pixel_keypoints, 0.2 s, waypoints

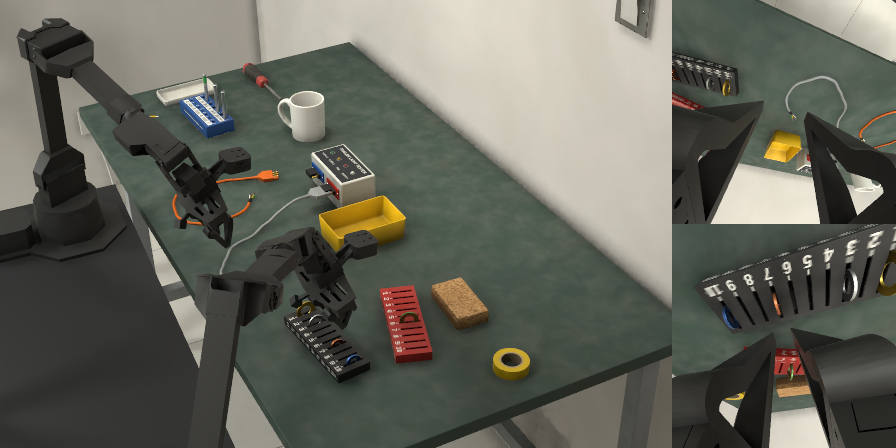R 9 166 1934, 31 68 66, -51 -46 73, 16. L -204 21 1999, 34 66 67, -51 -47 72, 40. Camera 1292, -4 -83 -56

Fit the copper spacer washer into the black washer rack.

R482576501509652501499635501 L358448500
